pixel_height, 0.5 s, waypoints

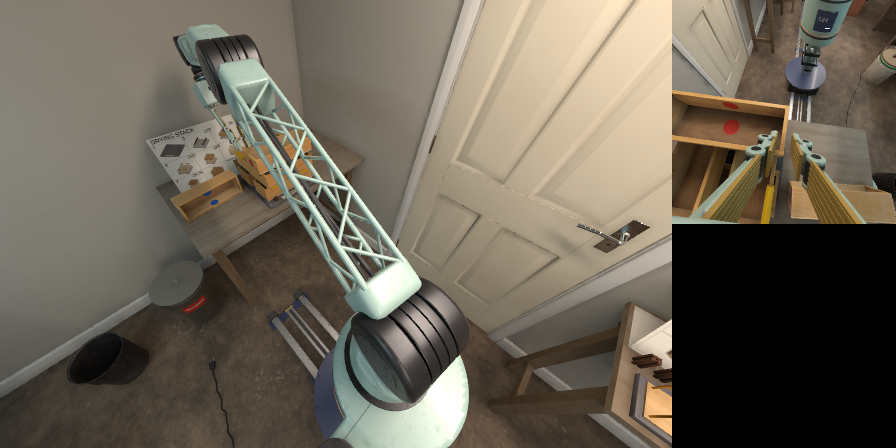R -402 506 883, 31 90 -30, -72 2 -70, 26. Base. Camera 811, 0 76 65, 100 0 0

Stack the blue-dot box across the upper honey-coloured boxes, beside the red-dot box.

R241143304 B587500500
